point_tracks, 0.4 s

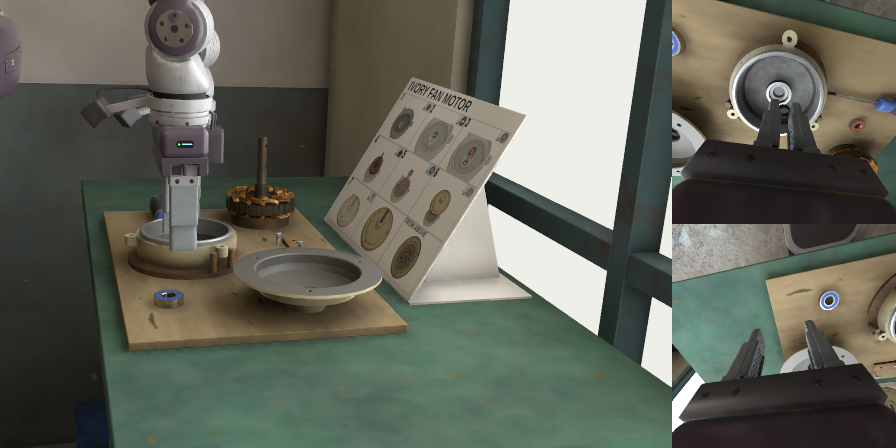R -175 8 993, -5 96 27, -29 -27 92, 54. L -210 -25 1258, -7 96 28, -30 -28 91, 15. Base. Camera 1238, 6 -96 -27
0: (178.5, 123.3, 0.961)
1: (182.5, 239.6, 0.959)
2: (174.0, 220.9, 1.027)
10: (188.3, 121.4, 1.224)
11: (184.7, 202.2, 1.274)
12: (188.2, 208.8, 1.241)
base: (0.000, 0.000, 0.000)

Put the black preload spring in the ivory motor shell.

0: (178.7, 123.1, 0.961)
1: (182.6, 239.3, 0.960)
2: (174.1, 220.7, 1.028)
10: (188.4, 124.7, 1.217)
11: (184.9, 206.3, 1.264)
12: (188.1, 212.3, 1.235)
